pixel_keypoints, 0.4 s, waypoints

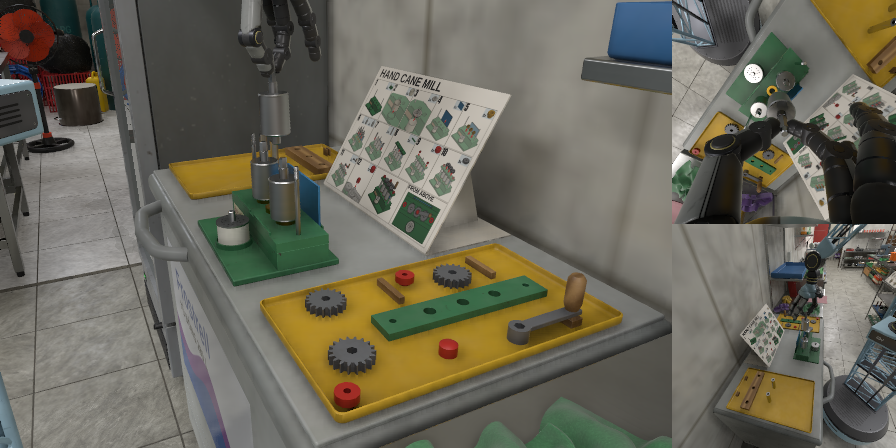R -106 -269 901, 3 88 47, 43 -43 79, 5, tips 0 -16 175, 30 95 177, 0 12 178, -30 96 176. Base. Camera 1286, 0 -92 -39

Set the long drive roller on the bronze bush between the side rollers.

R426174497430293498436289494t500524488i500501499m500464479r500500500
